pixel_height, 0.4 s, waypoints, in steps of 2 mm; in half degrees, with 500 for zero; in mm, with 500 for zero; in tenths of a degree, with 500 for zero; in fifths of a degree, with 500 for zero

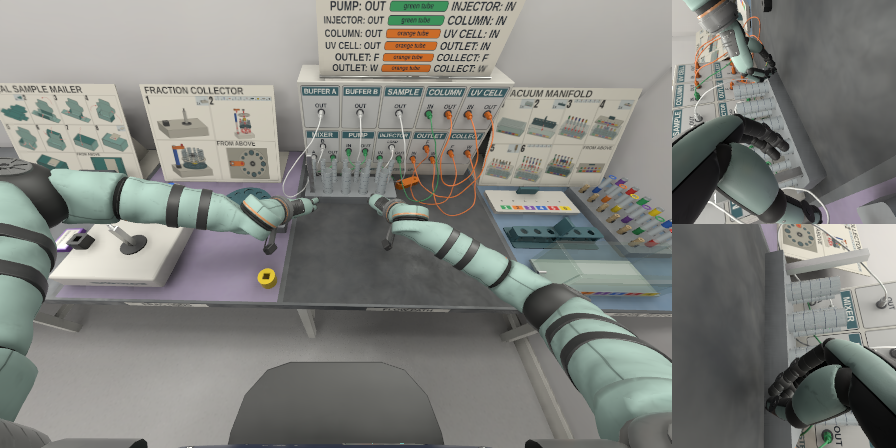R 135 513 471, 26 80 54, -69 -24 68, 0, tips 13 34 103, 17 46 105, 4 47 105. L -103 460 422, -26 69 67, -93 0 -36, 61, tips 12 -2 105, 18 -75 105, 3 -76 105. Base. Head 0 46. Camera 1391, 0 78 62, 100 0 0

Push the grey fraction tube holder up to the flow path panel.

R391206439494536536504t500497501i500502500m500501501 L275196507487496494499t500500500i500500500m500500500 B500500500
